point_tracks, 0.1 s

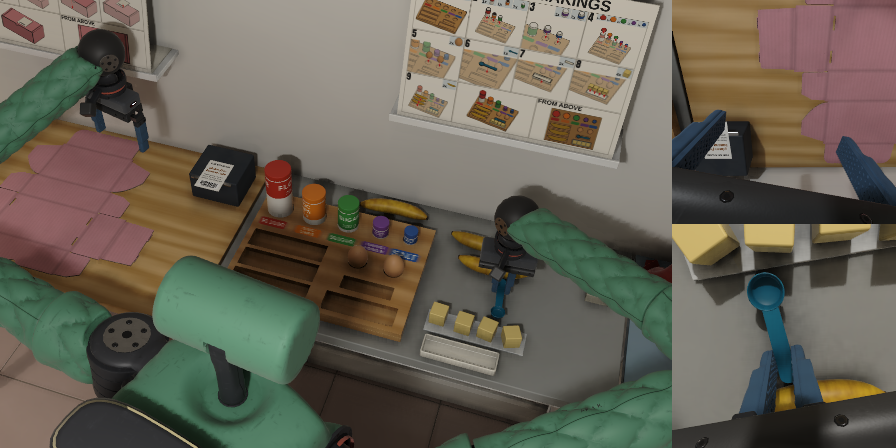R 348 131 1693, 0 68 73, -97 -18 16, 16. L -452 -187 1700, -1 68 73, -85 -39 35, 110. Camera 1359, 1 -68 -73
0: (509.5, 247.8, 1.605)
1: (509.0, 287.1, 1.690)
2: (492.0, 283.9, 1.696)
10: (109.6, 88.5, 1.612)
11: (97.6, 123.8, 1.723)
12: (144.5, 145.2, 1.677)

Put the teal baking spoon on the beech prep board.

0: (510.5, 248.1, 1.605)
1: (506.1, 287.4, 1.690)
2: (496.9, 284.4, 1.695)
10: (109.8, 88.5, 1.612)
11: (97.8, 123.8, 1.722)
12: (144.6, 145.2, 1.677)
